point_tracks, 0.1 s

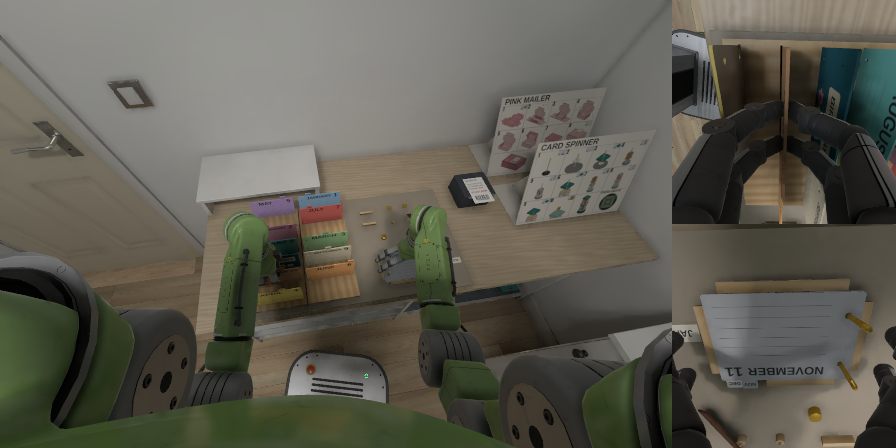R 230 125 874, 0 52 85, -99 14 -9, 126, tips 18 -91 135, 18 91 135, -18 90 136, -18 -91 136. L -190 146 777, 0 51 86, -16 -85 51, 0, tips 18 7 145, 18 -6 146, -18 -5 146, -18 7 146. Base. Camera 855, 0 -52 -86
0: (413.9, 244.6, 0.772)
1: (425.8, 257.8, 0.880)
2: (383.1, 264.3, 0.868)
3: (0.018, -0.091, 0.135)
4: (0.018, 0.091, 0.135)
5: (-0.018, 0.090, 0.136)
6: (-0.018, -0.091, 0.136)
10: (260.2, 256.1, 0.674)
11: (270.2, 269.5, 0.783)
12: (270.4, 276.0, 0.772)
13: (0.018, 0.007, 0.145)
14: (0.018, -0.006, 0.146)
15: (-0.018, -0.005, 0.146)
16: (-0.018, 0.007, 0.146)
base: (0.000, 0.000, 0.000)

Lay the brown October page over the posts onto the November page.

0: (417.3, 240.9, 0.731)
1: (428.9, 253.0, 0.842)
2: (384.2, 259.9, 0.831)
5: (-0.018, 0.091, 0.136)
6: (-0.018, -0.091, 0.135)
10: (259.5, 242.6, 0.647)
11: (269.9, 258.4, 0.755)
12: (270.1, 265.1, 0.745)
13: (0.018, -0.014, 0.134)
14: (0.018, 0.025, 0.126)
15: (-0.018, 0.024, 0.126)
16: (-0.018, -0.024, 0.126)
